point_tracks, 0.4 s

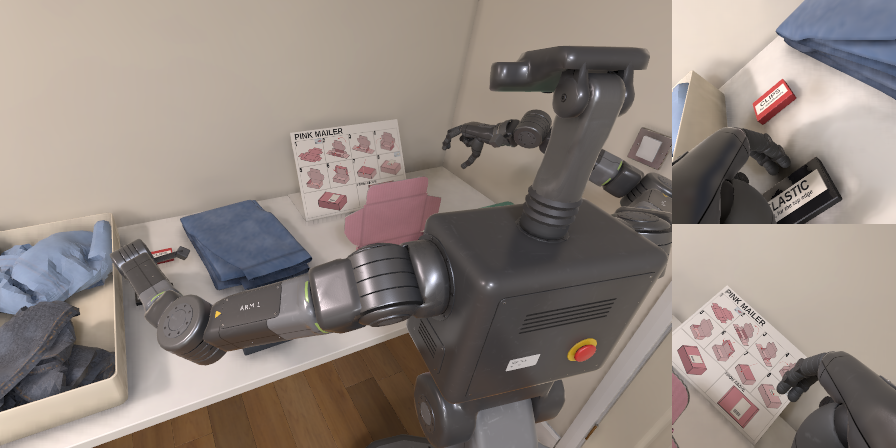R 341 -196 1149, -31 55 78, -56 -77 32, 60, tips 15 9 124, 24 84 125, 7 84 125, -10 40 66, -21 39 60. L -478 177 1070, -5 82 57, 42 54 -74, 67, tips 15 -6 124, 24 -88 125, 6 -88 125, -10 -40 66, -21 -39 60. Base. Camera 791, 5 -82 -57
0: (480.1, 122.5, 1.055)
1: (464.4, 164.0, 1.136)
2: (446.0, 144.0, 1.161)
3: (0.015, 0.009, 0.124)
4: (0.024, 0.084, 0.125)
5: (0.007, 0.084, 0.125)
6: (-0.010, 0.040, 0.066)
7: (-0.021, 0.039, 0.060)
10: (144.1, 254.8, 1.002)
11: (155.5, 301.2, 1.038)
12: (152.6, 279.6, 1.102)
13: (0.015, -0.006, 0.124)
14: (0.024, -0.088, 0.125)
15: (0.006, -0.088, 0.125)
16: (-0.010, -0.040, 0.066)
17: (-0.021, -0.039, 0.060)
base: (0.000, 0.000, 0.000)

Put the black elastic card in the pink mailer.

0: (480.0, 122.5, 1.055)
1: (464.4, 163.9, 1.136)
2: (446.0, 144.0, 1.161)
3: (0.015, 0.010, 0.124)
10: (144.2, 255.2, 1.002)
11: (155.4, 299.5, 1.044)
12: (153.1, 281.9, 1.097)
13: (0.015, -0.014, 0.124)
14: (0.024, -0.080, 0.125)
15: (0.006, -0.080, 0.125)
17: (-0.021, -0.040, 0.059)
